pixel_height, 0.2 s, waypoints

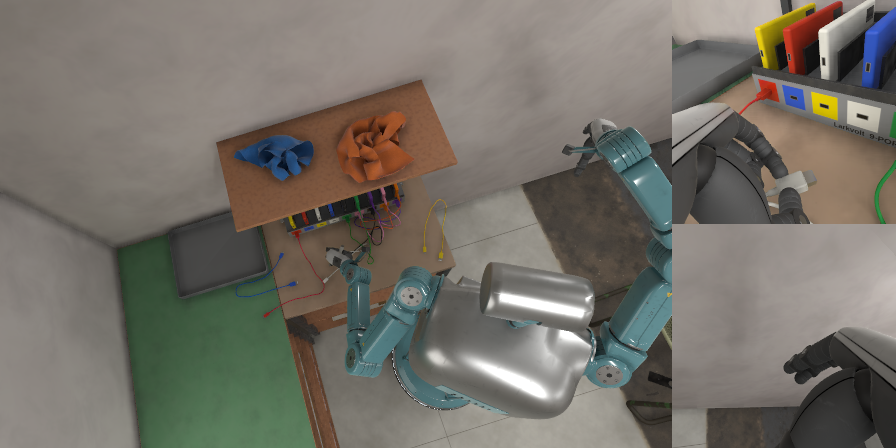R 511 999 517, 0 100 0, 39 0 92, 96, tips 15 -12 123, 21 106 124, 4 106 125. L -127 1607 452, 14 86 48, 96 0 -27, 4, tips 18 -34 106, 19 -60 108, 7 -45 63. Base. Camera 1653, -9 94 33, 100 9 0

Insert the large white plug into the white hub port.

R583150654 L339244044500483500496t500496498i501504498m500500500 B500500500
